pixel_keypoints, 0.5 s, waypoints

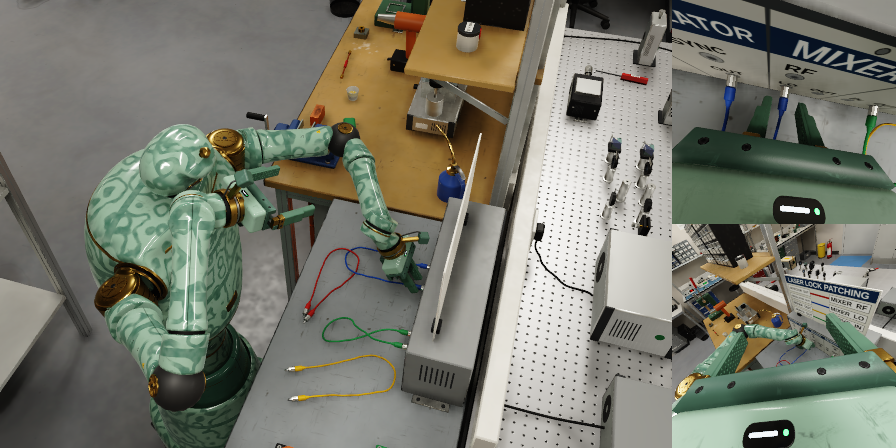R -87 -63 1279, 77 -24 59, 58 65 -49, 110. L 205 151 1741, 48 70 53, -31 70 -64, 34. Base. Camera 1475, -1 -67 -75

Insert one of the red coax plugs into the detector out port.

R400470500 L527522496535590489550574483 B500500500
